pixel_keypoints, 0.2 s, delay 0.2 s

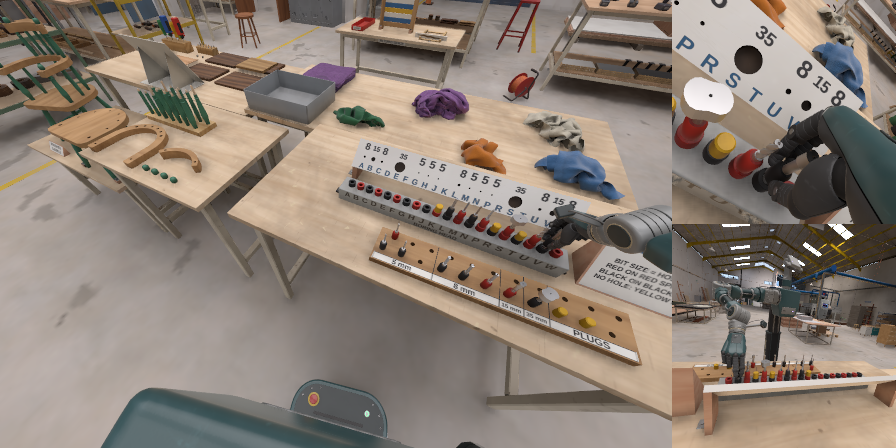R 568 46 619, 2 60 80, 46 -72 52, 10, tips 13 34 124, 25 58 125, 7 59 126, -10 43 56, -22 42 51. Base. Camera 614, 0 -61 -79

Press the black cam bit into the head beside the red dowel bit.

R746487520709533521709525512t505527490i497488495m499486494r500500500l500500500 B500500500
